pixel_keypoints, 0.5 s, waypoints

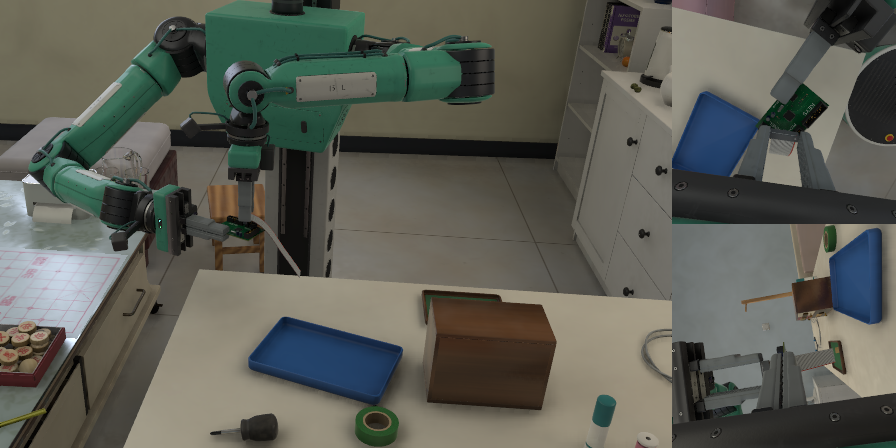R -195 14 1218, 90 23 -36, -5 90 43, 1. L -151 -24 1208, -6 91 42, 0 -42 91, 29. Camera 717, 5 -90 -44

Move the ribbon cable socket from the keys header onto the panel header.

R327488500384505501385517499 L418384492419483481412490504
